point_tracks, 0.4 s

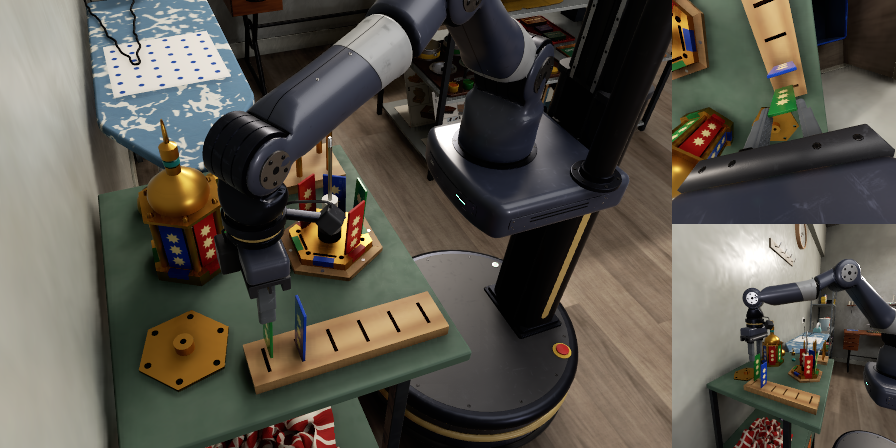R -93 95 700, -3 73 68, 35 65 -68, 37. Base. Camera 683, 0 -73 -68
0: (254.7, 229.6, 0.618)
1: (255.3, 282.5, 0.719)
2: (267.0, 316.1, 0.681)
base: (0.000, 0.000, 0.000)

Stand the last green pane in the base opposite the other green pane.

0: (268.9, 166.2, 0.662)
1: (270.8, 226.3, 0.761)
2: (280.5, 249.8, 0.729)
